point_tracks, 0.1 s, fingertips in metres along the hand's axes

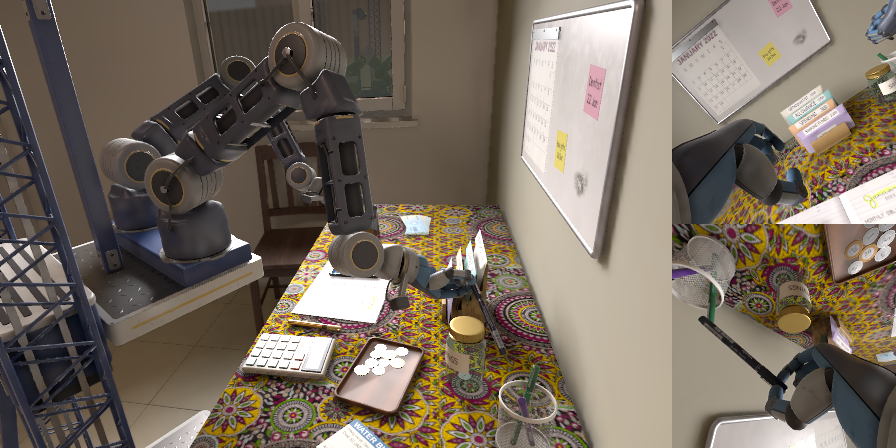R 236 99 740, 98 -9 -19, 21 53 82, 3, tips 15 26 91, 16 44 92, 5 37 55, -9 35 48. L 74 6 1140, 40 92 -1, -88 39 26, 18, tips 14 -18 90, 14 -61 91, 5 -37 62, -9 -34 55. Camera 612, -7 -93 -37
0: (403.1, 285.8, 0.764)
1: (474.9, 278.9, 0.731)
2: (474.2, 284.5, 0.750)
3 thumb: (0.015, 0.026, 0.091)
4 index: (0.016, 0.044, 0.092)
5 middle: (0.005, 0.037, 0.055)
6 ring: (-0.009, 0.035, 0.048)
10: (345.0, 183.1, 1.141)
11: (356.9, 228.1, 1.145)
12: (370.2, 222.4, 1.135)
13 thumb: (0.014, -0.018, 0.090)
14 index: (0.014, -0.061, 0.091)
15 middle: (0.005, -0.037, 0.062)
16 ring: (-0.009, -0.034, 0.055)

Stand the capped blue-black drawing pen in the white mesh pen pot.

0: (408.2, 282.1, 0.755)
1: (481.6, 280.7, 0.714)
2: (481.2, 284.2, 0.732)
3 thumb: (0.015, 0.031, 0.088)
4 index: (0.017, 0.040, 0.090)
5 middle: (0.006, 0.037, 0.054)
6 ring: (-0.009, 0.036, 0.048)
10: (345.0, 183.1, 1.141)
11: (356.9, 228.1, 1.145)
12: (370.2, 222.3, 1.135)
15 middle: (0.005, -0.036, 0.062)
16 ring: (-0.009, -0.034, 0.054)
